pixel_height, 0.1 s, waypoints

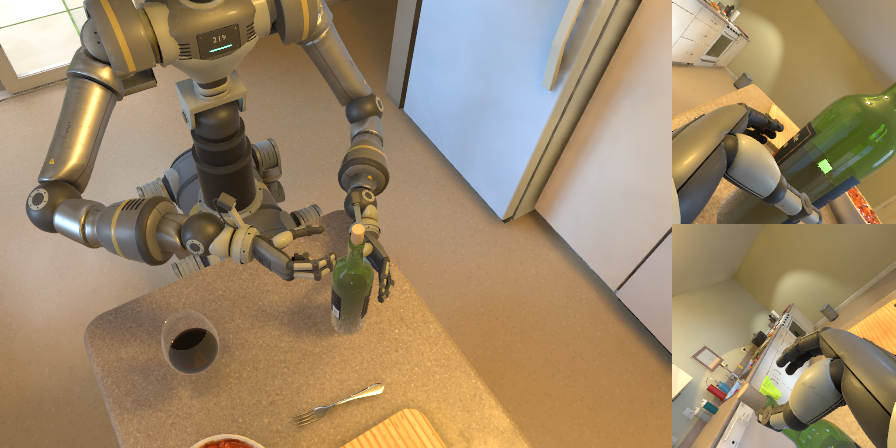R 6 764 511, 93 0 37, 37 0 -93, 45, tips 13 10 105, 20 68 105, 5 68 105, -8 34 56, -17 33 50. L 80 965 560, -51 0 -86, -86 0 51, 81, tips 13 10 103, 18 -89 104, 3 -90 105, -11 -90 102, -24 -88 86. Camera 1080, 3 81 59, 100 -3 0

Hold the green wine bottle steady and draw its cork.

R329241316499500501501t500499500i500500500m500500500r500500500l499500500 L351293115502501499500
